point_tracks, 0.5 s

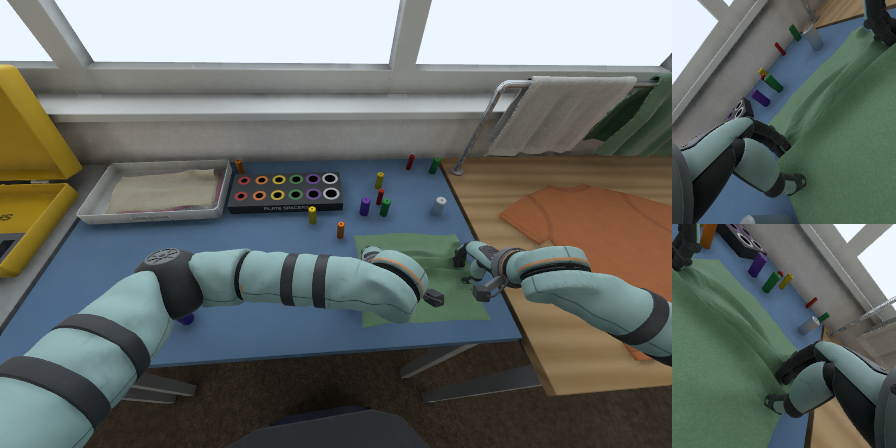R 269 101 538, -3 61 79, -6 -79 60, 24, tips 13 21 104, 18 57 105, 4 58 105. L 72 110 523, -3 61 79, 6 79 -61, 34, tips 13 -16 104, 18 -62 105, 4 -62 105. Base. Head -8 38. Camera 492, 3 -61 -79
0: (490.9, 238.8, 0.443)
1: (465.2, 279.8, 0.525)
2: (457.6, 261.1, 0.551)
3: (0.013, 0.021, 0.104)
4: (0.018, 0.057, 0.105)
5: (0.004, 0.058, 0.105)
10: (379.6, 244.6, 0.428)
11: (371.4, 288.3, 0.507)
12: (367.7, 264.4, 0.539)
13: (0.013, -0.016, 0.104)
14: (0.018, -0.062, 0.105)
15: (0.004, -0.062, 0.105)
base: (0.000, 0.000, 0.000)
head: (-0.141, 0.663)

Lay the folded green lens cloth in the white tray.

0: (491.2, 239.7, 0.441)
1: (464.4, 278.2, 0.527)
2: (458.7, 264.1, 0.546)
3: (0.013, 0.027, 0.104)
4: (0.018, 0.052, 0.105)
5: (0.004, 0.051, 0.105)
10: (379.4, 244.8, 0.427)
11: (370.9, 286.0, 0.509)
12: (367.9, 267.0, 0.535)
13: (0.013, -0.023, 0.105)
14: (0.018, -0.056, 0.106)
15: (0.004, -0.056, 0.105)
head: (-0.143, 0.664)
